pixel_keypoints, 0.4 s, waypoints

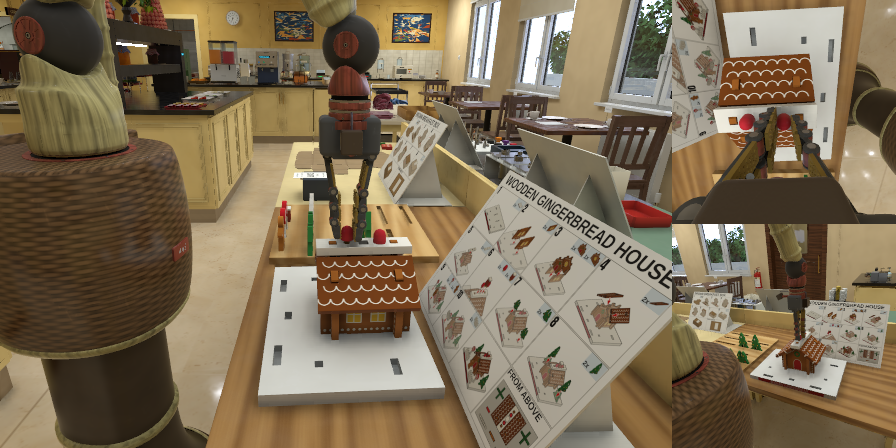R 18 4 718, -1 94 34, -100 1 -7, 19. Base. Camera 445, 1 -94 -35

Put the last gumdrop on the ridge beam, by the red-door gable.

R511403505520509505500509505 B500500500
